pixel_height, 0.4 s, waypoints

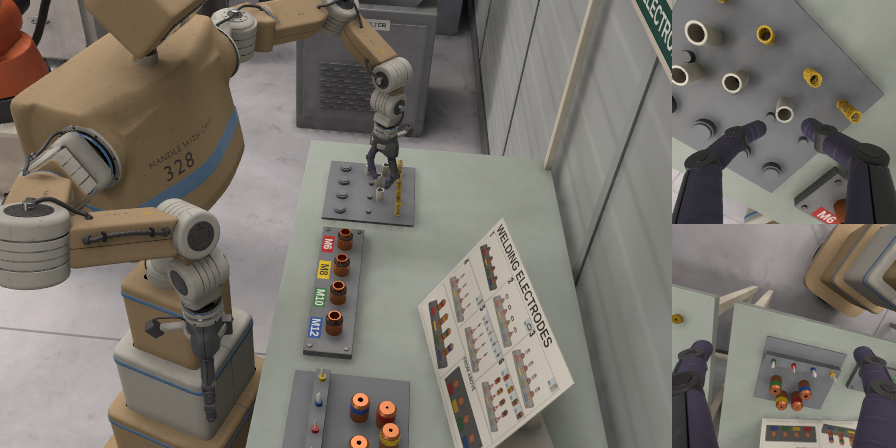R -167 970 725, 0 100 0, -12 0 99, 126, tips 0 -74 146, 0 74 147. L 159 1167 1506, 0 100 0, 60 0 -80, 31, tips 0 24 146, 0 -24 146. Base. Camera 1245, 2 66 75, 100 -4 0

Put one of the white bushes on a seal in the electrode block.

R210373275i500500500 L380187048500500500501t500500500i500500500 B500500500
